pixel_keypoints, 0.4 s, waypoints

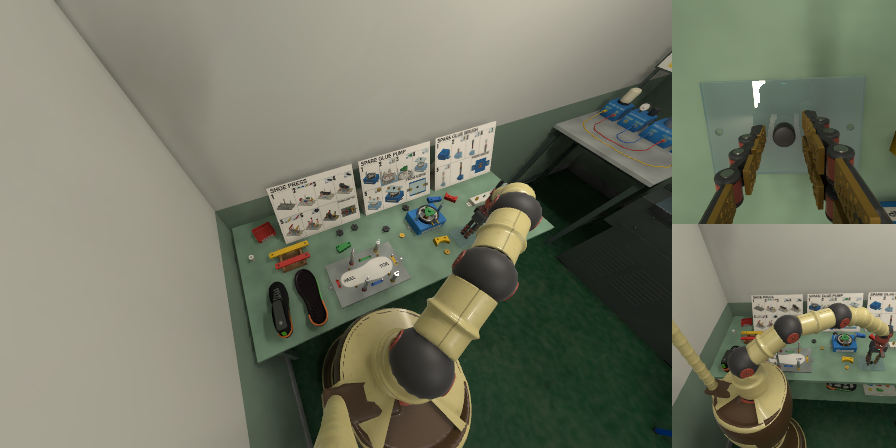R 683 42 1148, 1 55 83, -93 32 -20, 36. Base. Camera 1014, 0 -55 -84

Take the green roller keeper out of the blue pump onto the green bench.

R648465418639486426629491425 B500500500
